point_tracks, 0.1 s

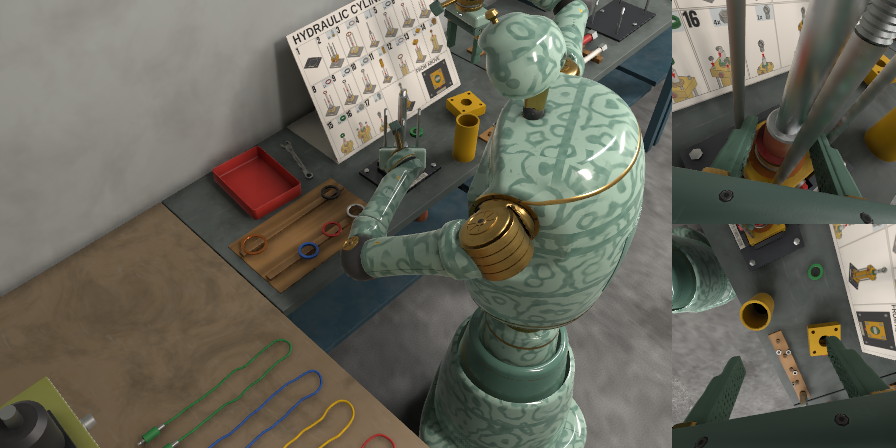R 311 -426 1710, 3 68 73, -55 -60 58, 80. L 167 -190 1795, 5 -30 95, 100 0 -5, 51. Base. Camera 1271, -4 -68 -73
0: (467.5, 4.5, 1.622)
1: (475.6, 58.5, 1.681)
2: (449.0, 40.1, 1.739)
10: (401.7, 158.9, 1.681)
11: (413.8, 149.0, 1.793)
12: (386.1, 149.1, 1.797)
base: (0.000, 0.000, 0.000)

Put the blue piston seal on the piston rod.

0: (467.5, 4.5, 1.622)
1: (475.6, 58.6, 1.680)
2: (449.0, 40.1, 1.738)
10: (402.1, 165.6, 1.655)
11: (416.8, 155.1, 1.767)
12: (383.9, 155.2, 1.772)
